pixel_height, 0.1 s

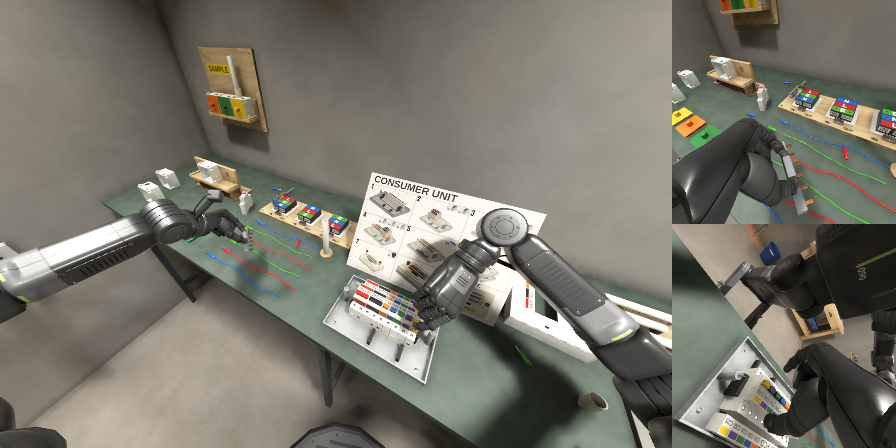R 188 455 250, -36 91 20, -51 -1 -86, 43, tips 15 7 124, 15 86 126, 6 44 74, -10 40 66, -22 39 60. L -276 451 486, 47 87 17, 34 -1 -94, 17, tips 15 -23 124, 15 -66 126, 7 -45 64, -10 -41 57, -22 -41 52. Base. Head 10 39. Camera 575, 0 65 76, 100 0 0

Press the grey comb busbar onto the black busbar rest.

R422309120500500500499t500499500i500500500m500500500r500500499l500500500 L242234123500500500485t501494499i501506499m500500500r501499501l501501501 B499498501 E500500
